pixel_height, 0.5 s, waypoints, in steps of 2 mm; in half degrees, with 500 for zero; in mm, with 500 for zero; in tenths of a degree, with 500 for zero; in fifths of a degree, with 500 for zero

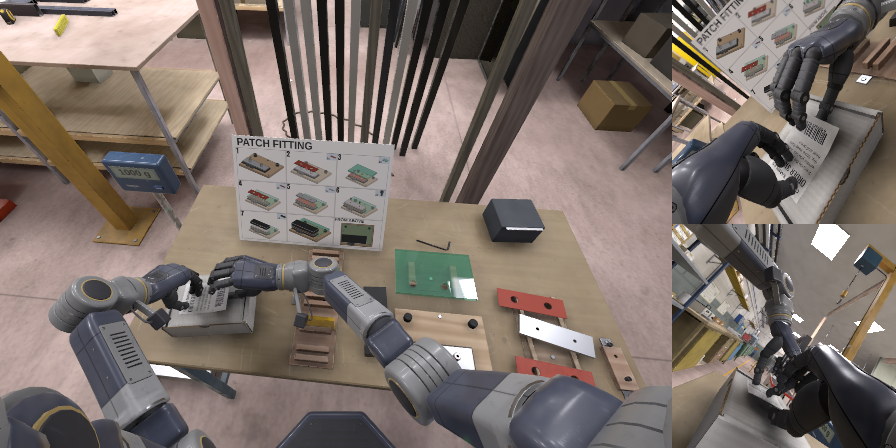R -259 641 303, -80 60 -3, -60 -80 -2, 31, tips 15 22 125, 21 68 126, 4 68 126, -13 69 122, -28 71 109. L -339 659 295, 1 100 1, -36 1 -93, 19, tips 15 -30 124, 23 -64 125, 6 -64 125, -10 -40 66, -22 -39 59. Base. Head 0 52. Camera 1560, 0 79 61, 100 0 0

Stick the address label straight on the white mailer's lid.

R236288463500500500511t501493500i500508500m500508500r500508500l500508500 L189298450498500501503t500500500i501496501m500499500r500500499l501500500 B500500500
